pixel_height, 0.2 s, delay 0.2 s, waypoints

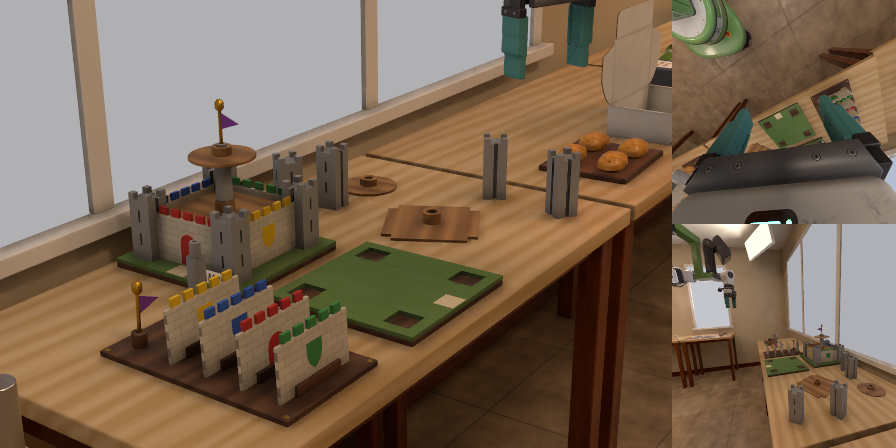R 250 304 1345, 0 100 0, -83 0 -56, 94. Base. Camera 771, -1 35 93, 100 2 0

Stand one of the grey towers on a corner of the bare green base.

R546060467500500500480
